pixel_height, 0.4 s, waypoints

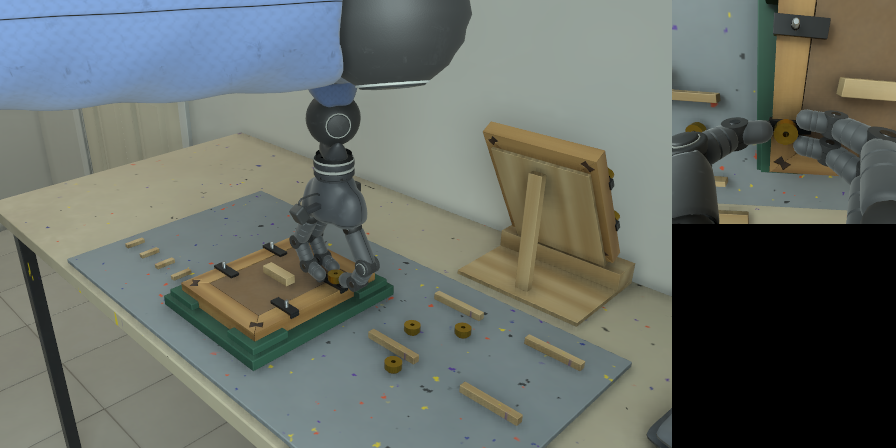R -7 551 920, 0 100 0, -69 0 72, 22, tips 0 -23 159, 15 22 161, -15 22 160. Base. Camera 614, -1 44 90, 100 1 0

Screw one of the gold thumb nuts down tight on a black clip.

R336278062500408500500t500501500i500500500m500500500 B500500500
